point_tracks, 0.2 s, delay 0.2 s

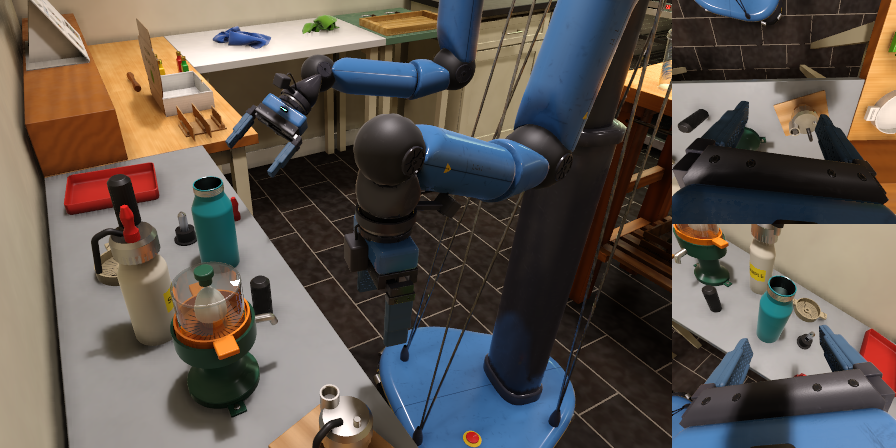R -166 -137 1023, -58 79 -20, -81 -57 14, 94. L 58 108 667, 1 84 55, 27 53 -81, 94. Base. Camera 640, -1 -83 -55
0: (287.9, 109.5, 1.047)
1: (274.3, 170.2, 1.016)
2: (229.1, 138.7, 1.031)
10: (384.0, 229.5, 0.601)
11: (396.0, 337.2, 0.621)
12: (366.0, 279.2, 0.713)
base: (0.000, 0.000, 0.000)

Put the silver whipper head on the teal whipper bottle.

0: (289.3, 119.1, 1.053)
1: (270.8, 180.7, 1.042)
2: (228.2, 141.5, 1.023)
10: (387.3, 235.8, 0.600)
11: (404.3, 342.8, 0.619)
12: (349.6, 291.6, 0.699)
base: (0.000, 0.001, 0.001)
